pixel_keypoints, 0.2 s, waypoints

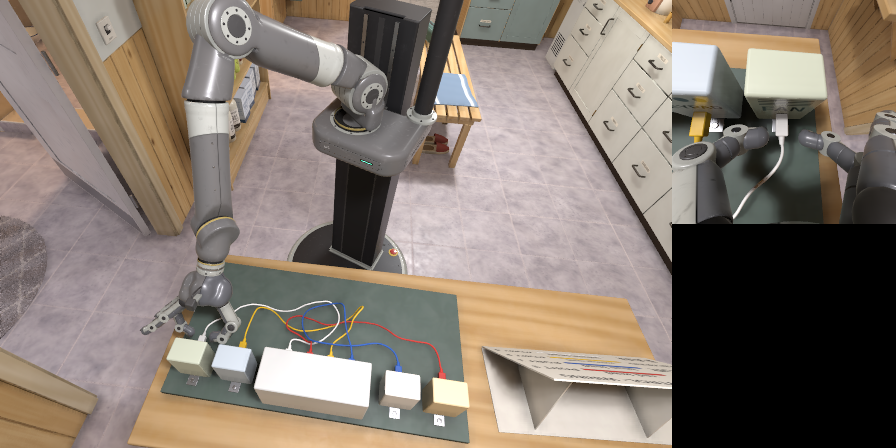R -323 271 832, -21 94 26, -97 -22 2, 35, tips 0 -31 157, 30 120 161, 0 28 160, -30 122 159. Base. Camera 886, 4 -63 -78

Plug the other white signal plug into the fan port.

R371600501378671501353662501t500500500i500503497m500500500r500502498 B500500500
